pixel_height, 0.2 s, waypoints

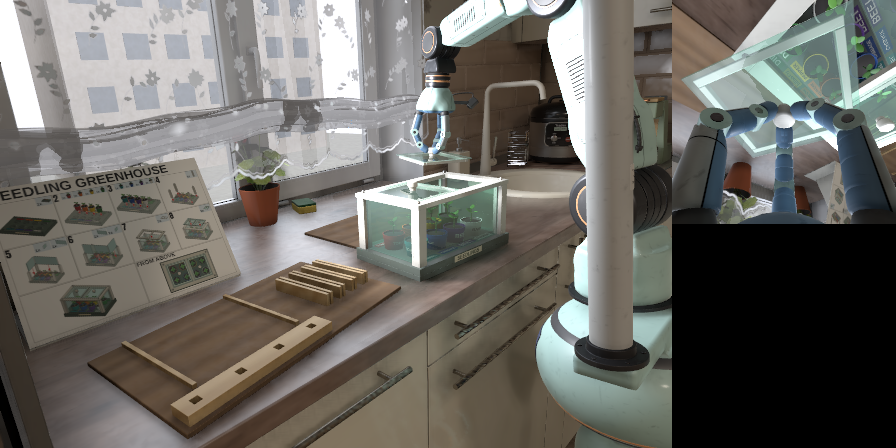R 236 161 1167, -9 100 0, -57 -5 -82, 15, tips 0 -15 144, 13 8 144, -13 8 144. Base. Camera 397, -2 28 96, 100 7 0

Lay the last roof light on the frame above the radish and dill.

R448153228500465501499t500524485i471482476m528484479 B500500500
